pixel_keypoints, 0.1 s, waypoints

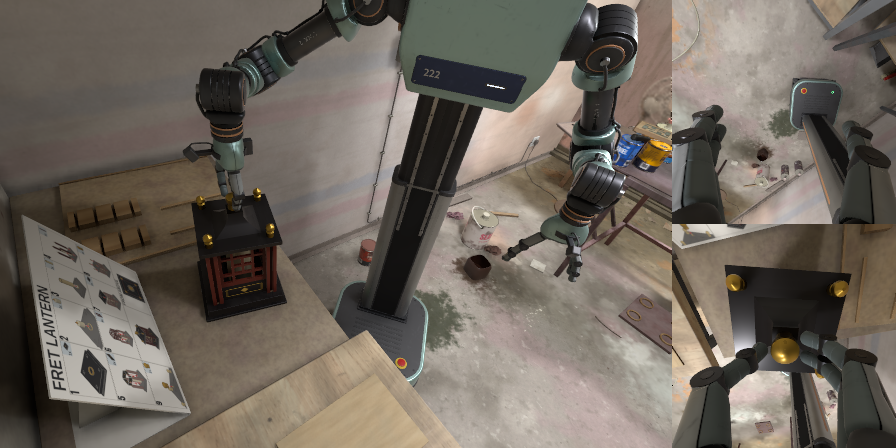R -222 -59 815, -11 74 66, -45 -63 63, 36, tips 0 -27 145, 12 26 147, -12 26 146. L 481 96 892, -11 73 67, -96 -26 13, 126, tips 0 75 145, 12 -74 147, -12 -74 147. Base. Camera 1669, 11 -74 -67

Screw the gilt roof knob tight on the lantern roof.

R393385500402467506391450495t500500500i500499500m500500500 L727504500670547500733571501 B500499500
